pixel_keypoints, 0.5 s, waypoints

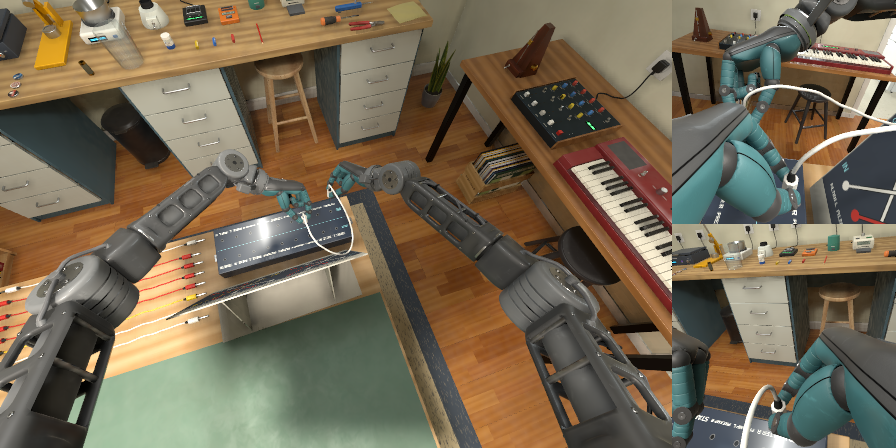R -14 -96 778, -60 52 60, -29 -85 44, 2, tips 15 36 124, 16 60 125, 6 45 63, -10 43 55. L -90 -20 745, 35 81 47, -82 51 -26, 2, tips 15 -35 124, 16 -59 125, 7 -45 63, -10 -43 55. Base. Head 0 65. Camera 839, 0 -42 -91

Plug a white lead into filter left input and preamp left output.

R520422552494462550493457545t501511496i502488496m500500500r500500500 L450443554466499553471496550t501488495i502513496m500500500r500501500 B500500500 E501500
